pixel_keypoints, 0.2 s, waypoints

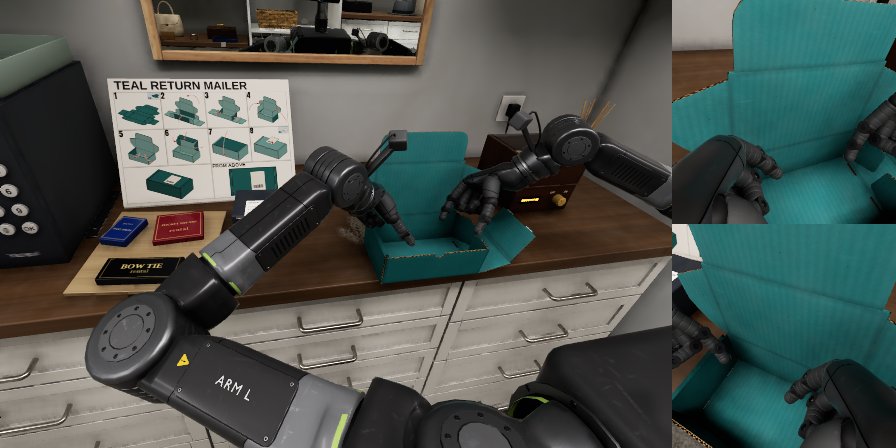R 244 -7 675, -49 87 4, -40 -27 88, 55, tips 15 -2 124, 15 94 126, 7 44 75, -10 40 66, -21 39 60. L 125 5 656, 65 65 40, 10 44 -89, 55, tips 14 1 125, 15 -95 125, 6 -43 74, -10 -40 66, -22 -39 60. Base. Camera 485, 6 -81 -58

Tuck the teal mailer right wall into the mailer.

R679403496661495547636476526t500507496i500492493m500500500r500500499l500500500 L553422510583518481574497497t501503500i500497500m500500500r499500500l500500500 B500500500
